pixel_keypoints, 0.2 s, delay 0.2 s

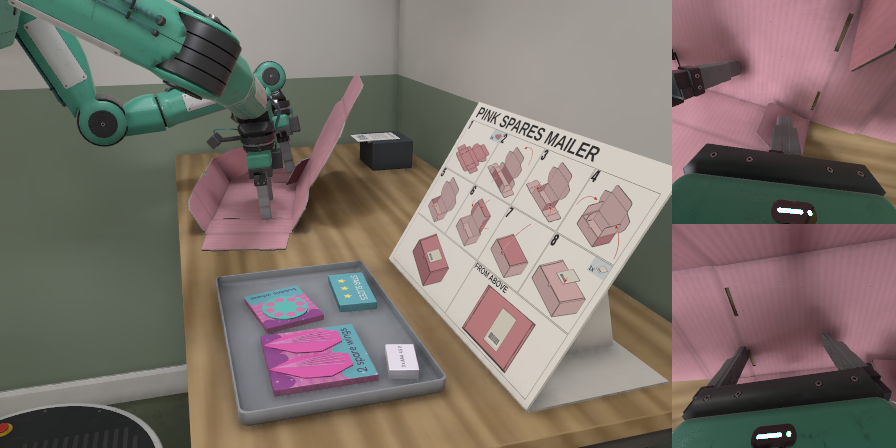R -146 -43 1279, 9 93 36, -7 -36 93, 110. L -107 -132 1412, 23 96 16, -2 -16 99, 0. Base. Camera 436, 0 -93 -36

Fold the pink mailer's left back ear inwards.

R422396501428494504431464499 L435327522448400535447402508 B500500500
